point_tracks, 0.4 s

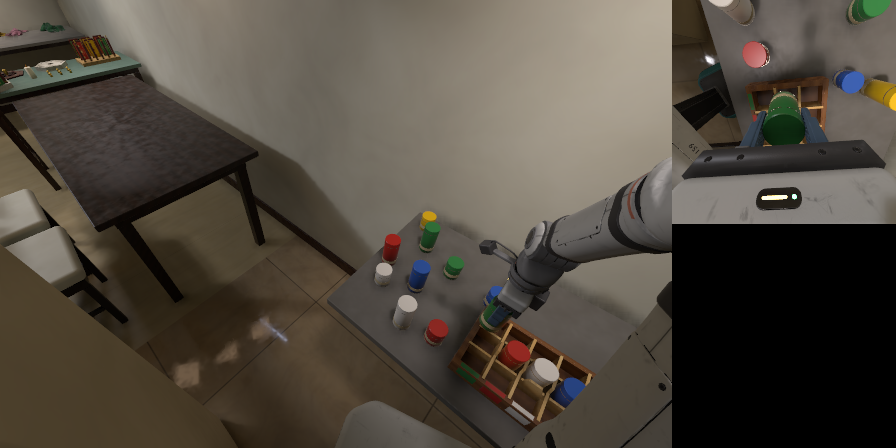R 362 194 637, -1 71 71, 69 -51 52, 48. Base. Camera 773, 0 -71 -71
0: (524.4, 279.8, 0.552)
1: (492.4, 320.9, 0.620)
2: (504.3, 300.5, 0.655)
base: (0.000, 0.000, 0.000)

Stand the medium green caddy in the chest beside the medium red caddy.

0: (528.7, 291.9, 0.567)
1: (498.0, 329.6, 0.636)
2: (508.1, 311.5, 0.667)
